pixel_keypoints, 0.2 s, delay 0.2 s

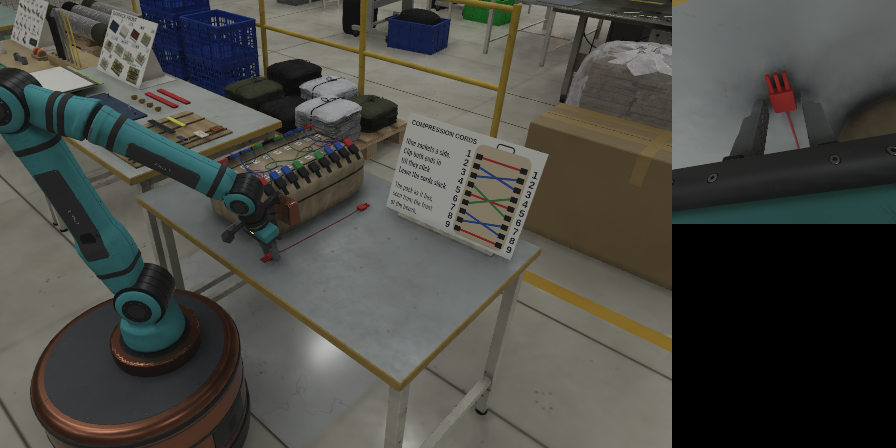R -178 80 1424, 21 68 70, -70 -40 59, 34. Camera 884, 0 -83 -56

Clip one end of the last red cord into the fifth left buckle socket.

R421498501437545508433540494
